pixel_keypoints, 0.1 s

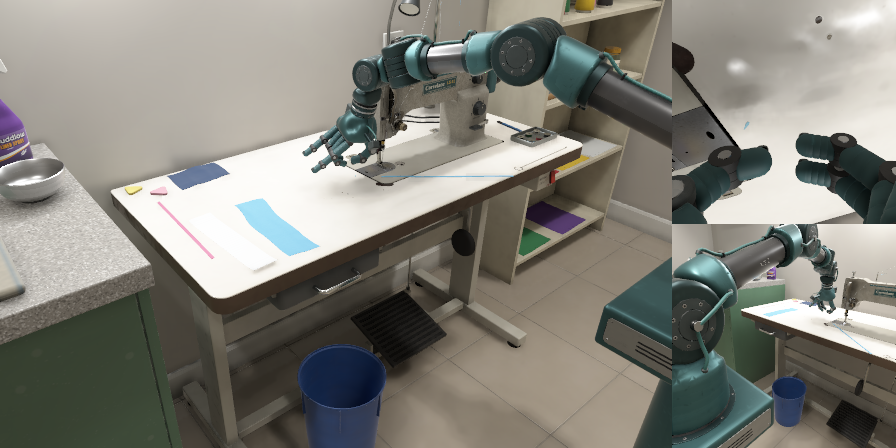R 28 -153 1392, -23 75 62, -91 6 -41, 16, tips 0 -18 128, 35 101 131, 12 16 130, -12 16 130, -35 101 131. Camera 1365, 0 -87 -50

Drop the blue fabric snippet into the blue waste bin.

R523360516518419517504419515t500500500i500502499m500500500r500500500l500502499
